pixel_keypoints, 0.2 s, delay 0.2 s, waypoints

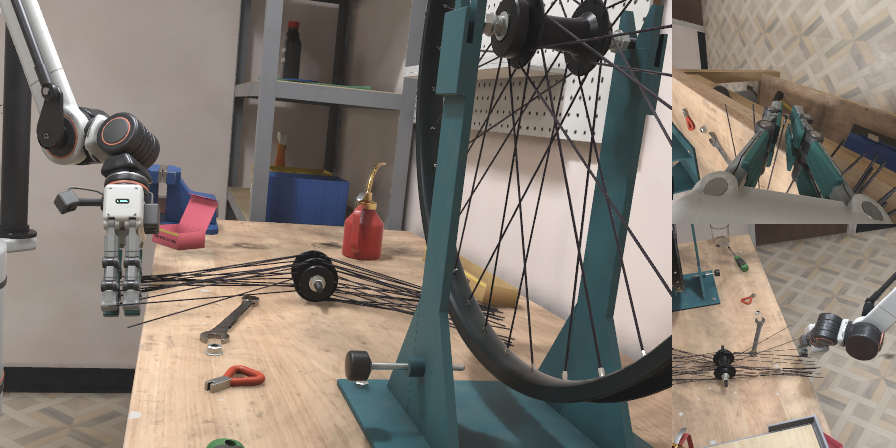R -293 103 972, 9 90 -43, -17 44 88, 13. Camera 275, 10 -98 -15

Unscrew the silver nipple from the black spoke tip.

R289486479286609499287614501
